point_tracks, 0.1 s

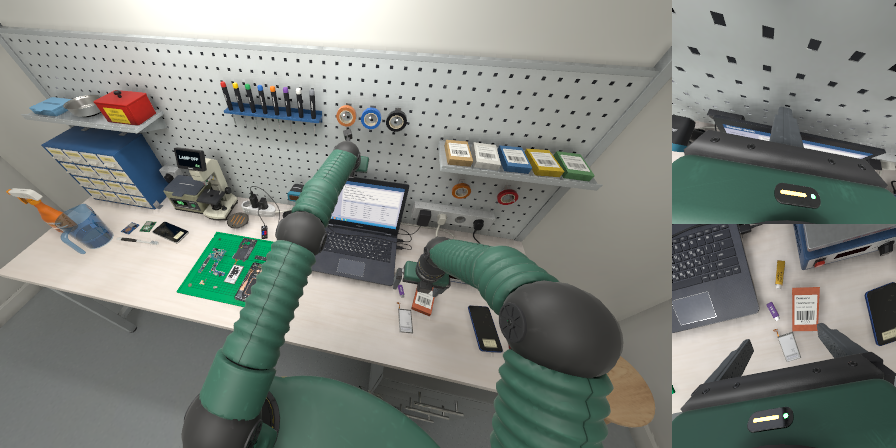R 247 201 794, 4 52 85, 98 16 -14, 110. L 69 -207 953, 15 -7 99, 98 16 -14, 0. Base. Camera 864, 0 -66 -75
0: (424.2, 273.8, 0.691)
1: (393.1, 283.4, 0.803)
2: (435.7, 291.5, 0.785)
10: (350.3, 162.2, 0.835)
11: (355.9, 167.9, 0.952)
12: (350.7, 167.2, 0.955)
base: (0.000, 0.000, 0.000)

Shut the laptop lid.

0: (424.2, 273.9, 0.691)
1: (393.1, 283.4, 0.803)
2: (435.7, 291.6, 0.784)
10: (349.7, 162.3, 0.834)
11: (355.5, 168.0, 0.951)
12: (350.1, 167.3, 0.954)
